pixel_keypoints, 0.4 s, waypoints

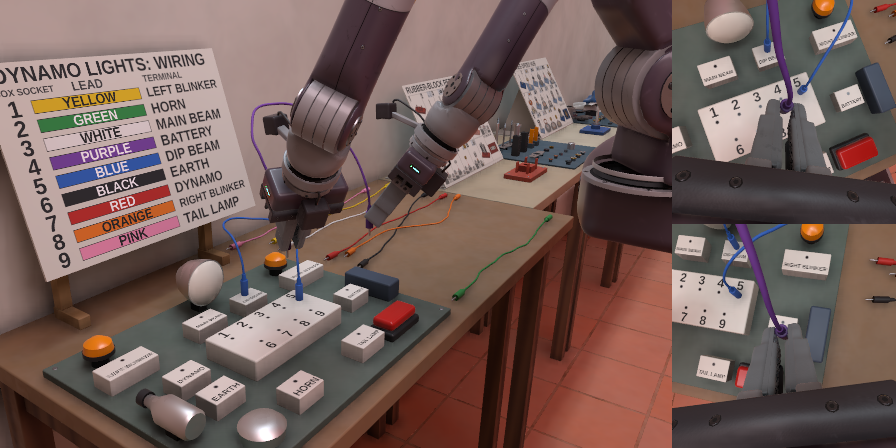R 64 -15 928, -55 72 43, 28 -33 90, 10. L -62 18 820, -23 60 77, 91 -14 39, 11. Base. Camera 468, 0 -94 -34

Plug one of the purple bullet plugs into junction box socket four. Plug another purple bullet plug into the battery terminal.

R578469521529556524532548514 L471510540461582533447586538 B500500500
